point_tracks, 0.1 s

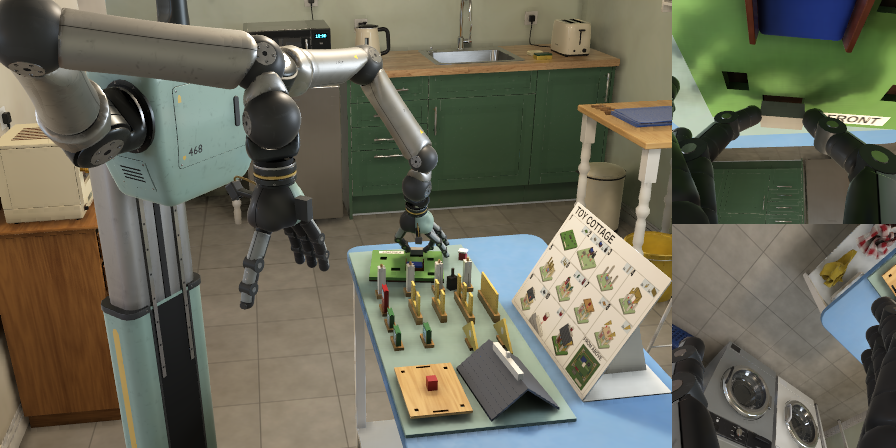R -79 76 1061, 3 92 39, 57 -33 75, 126, tips 0 -75 145, 23 74 147, 0 74 147, -23 74 147. L 227 67 2062, 7 71 70, -99 -1 11, 32, tips 0 24 145, 23 -83 142, 0 -25 146, -23 -84 142. Base. Camera 1722, -3 -92 -39
0: (275.7, 198.1, 1.014)
1: (247.0, 295.8, 1.006)
2: (310.4, 256.9, 1.116)
3: (0.000, -0.075, 0.145)
4: (0.023, 0.074, 0.147)
5: (0.000, 0.074, 0.147)
6: (-0.023, 0.074, 0.147)
10: (415.5, 216.4, 1.978)
11: (406.1, 246.8, 2.065)
12: (424.6, 247.0, 2.060)
13: (0.000, 0.024, 0.145)
14: (0.023, -0.083, 0.142)
15: (0.000, -0.025, 0.146)
16: (-0.023, -0.084, 0.142)
base: (0.000, 0.000, 0.000)

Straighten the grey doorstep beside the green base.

0: (275.6, 198.2, 1.014)
1: (247.1, 295.9, 1.006)
2: (310.5, 256.9, 1.116)
10: (415.2, 216.7, 1.984)
11: (408.7, 247.9, 2.067)
12: (421.8, 248.0, 2.063)
13: (0.000, 0.019, 0.144)
14: (0.023, -0.084, 0.141)
15: (0.000, -0.018, 0.144)
16: (-0.023, -0.085, 0.142)
